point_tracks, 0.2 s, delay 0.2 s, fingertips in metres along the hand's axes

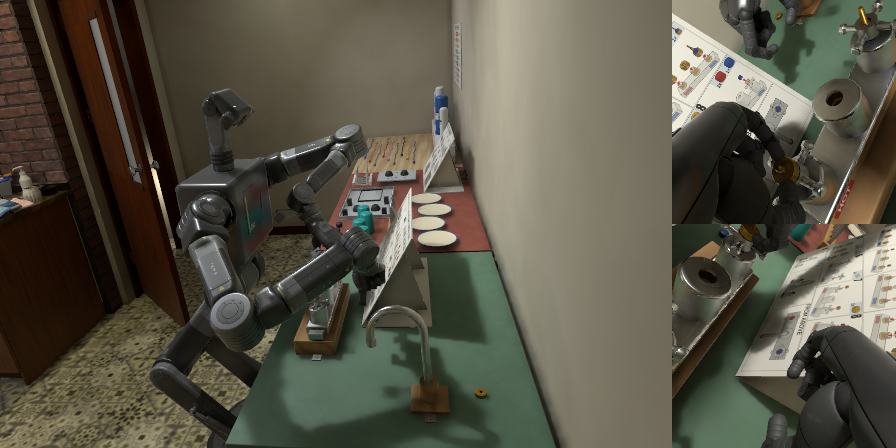R 75 191 1200, 11 92 37, 17 -38 91, 23, tips 16 21 107, 16 73 108, 6 44 74, -10 40 66, -21 39 60. L -20 125 1374, 11 92 36, -71 -18 68, 10, tips 18 -30 106, 18 -64 108, 7 -45 63, -10 -43 56, -22 -42 51. Base. Camera 747, -11 -92 -36
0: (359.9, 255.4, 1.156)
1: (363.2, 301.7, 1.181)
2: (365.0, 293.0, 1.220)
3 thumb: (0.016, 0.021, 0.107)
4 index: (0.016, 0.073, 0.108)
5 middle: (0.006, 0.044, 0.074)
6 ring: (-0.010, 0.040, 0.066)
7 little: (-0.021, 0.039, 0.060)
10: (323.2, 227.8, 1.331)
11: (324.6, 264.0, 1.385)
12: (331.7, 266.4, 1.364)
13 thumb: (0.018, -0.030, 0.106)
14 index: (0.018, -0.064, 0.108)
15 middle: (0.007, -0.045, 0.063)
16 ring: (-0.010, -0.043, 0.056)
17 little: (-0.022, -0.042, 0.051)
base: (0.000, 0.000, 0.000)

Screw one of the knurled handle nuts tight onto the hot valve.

0: (359.6, 255.7, 1.155)
1: (362.9, 302.0, 1.180)
2: (364.8, 293.2, 1.219)
3 thumb: (0.016, 0.020, 0.107)
4 index: (0.017, 0.073, 0.107)
5 middle: (0.007, 0.044, 0.074)
6 ring: (-0.010, 0.040, 0.067)
10: (322.6, 228.3, 1.330)
11: (321.7, 265.9, 1.378)
12: (333.3, 265.6, 1.371)
13 thumb: (0.017, -0.026, 0.107)
14 index: (0.018, -0.068, 0.108)
16 ring: (-0.011, -0.044, 0.056)
17 little: (-0.021, -0.042, 0.051)
